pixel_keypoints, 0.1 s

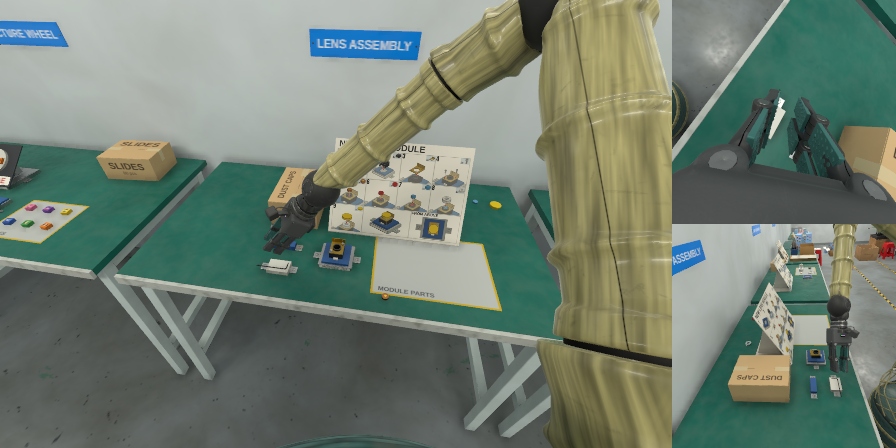R -165 50 799, -57 56 60, -9 -77 63, 22. Base. Camera 667, 0 -76 -65

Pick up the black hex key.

R451505515423545505428528510
